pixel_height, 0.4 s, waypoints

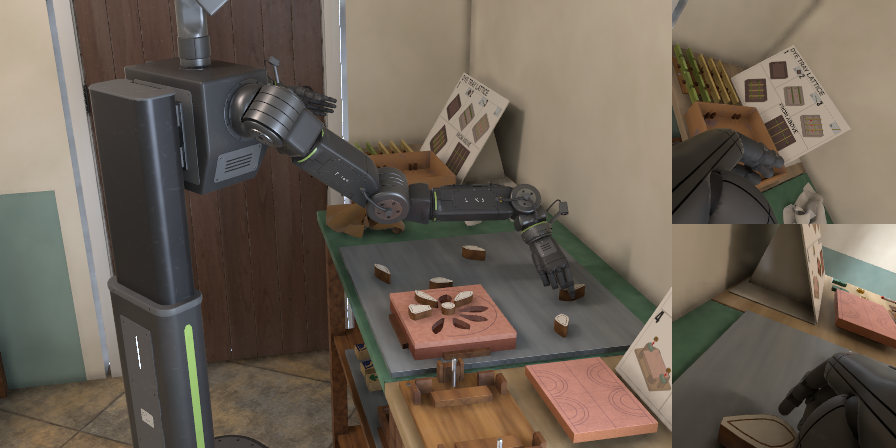R 464 772 1516, 38 93 2, 5 0 -100, 26, tips 13 13 104, 13 66 105, 5 37 62, -8 34 56, -18 33 50. L -40 488 2069, 90 15 -40, -34 -33 -88, 81, tips 13 10 103, 18 -89 104, 3 -89 105, -11 -90 102, -24 -88 86. Base. Camera 811, -1 38 93, 100 3 0

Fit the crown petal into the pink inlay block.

R567287037500500500499t500503500i500498500m500500500r500500499l499500499 L325100323500500500500 B500500501
